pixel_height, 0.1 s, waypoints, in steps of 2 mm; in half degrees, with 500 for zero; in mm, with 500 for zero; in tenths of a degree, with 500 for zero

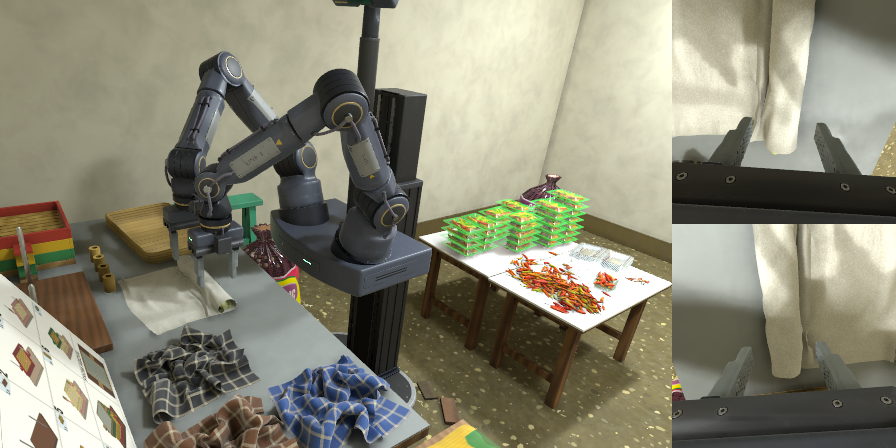R -321 545 1052, 0 100 0, -79 0 -62, 66. L -229 544 936, 0 100 0, 79 0 62, 66. Base. Camera 1390, 3 39 92, 100 -7 0

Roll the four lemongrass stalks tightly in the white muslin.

R190251422500500500494 L216276422500500500494 B500500500
